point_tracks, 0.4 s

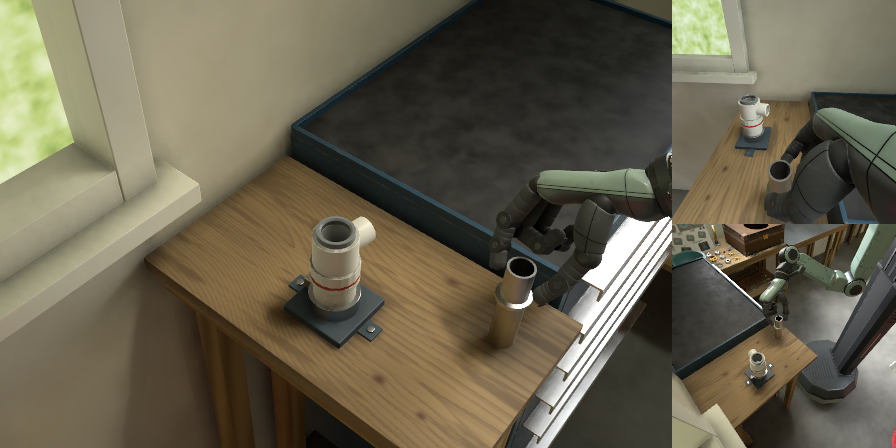R 205 53 804, -45 82 34, -60 -57 56, 26, tips 19 24 148, 20 88 150, 8 52 90, -13 49 80. Camera 723, 2 -71 -71
0: (584.6, 179.3, 0.763)
1: (537.9, 284.5, 0.791)
2: (506.5, 258.9, 0.817)
3: (0.019, 0.024, 0.148)
4: (0.020, 0.088, 0.150)
5: (0.008, 0.052, 0.090)
6: (-0.013, 0.049, 0.080)

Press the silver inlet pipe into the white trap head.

0: (582.2, 187.4, 0.770)
1: (535.7, 291.0, 0.799)
2: (504.7, 265.4, 0.825)
4: (0.020, 0.087, 0.150)
6: (-0.013, 0.048, 0.079)
